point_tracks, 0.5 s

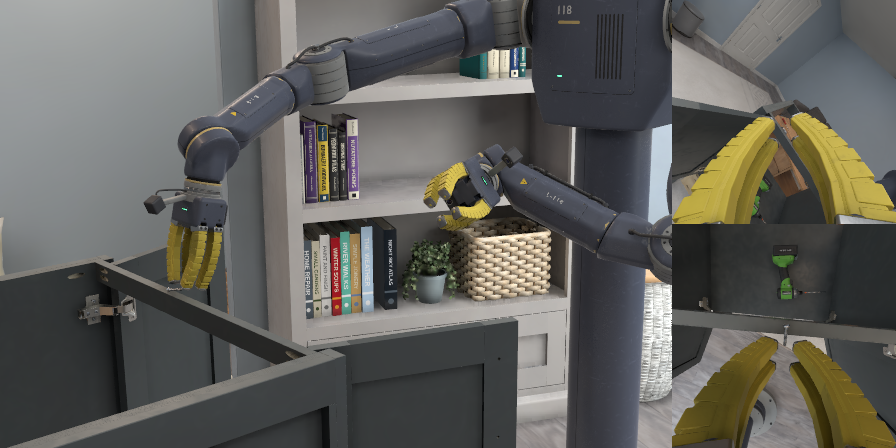R -254 103 1694, -16 98 8, -62 -17 77, 17. L 172 -26 1586, -47 28 -84, -52 -85 1, 17. Camera 1341, -3 -97 -23
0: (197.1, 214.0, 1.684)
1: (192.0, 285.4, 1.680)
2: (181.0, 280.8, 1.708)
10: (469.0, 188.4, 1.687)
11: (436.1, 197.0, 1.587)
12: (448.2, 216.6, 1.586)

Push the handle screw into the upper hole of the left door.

0: (196.0, 221.8, 1.687)
1: (192.9, 293.1, 1.685)
2: (182.1, 288.6, 1.712)
10: (468.9, 188.4, 1.687)
11: (436.1, 197.3, 1.587)
12: (447.9, 216.4, 1.586)
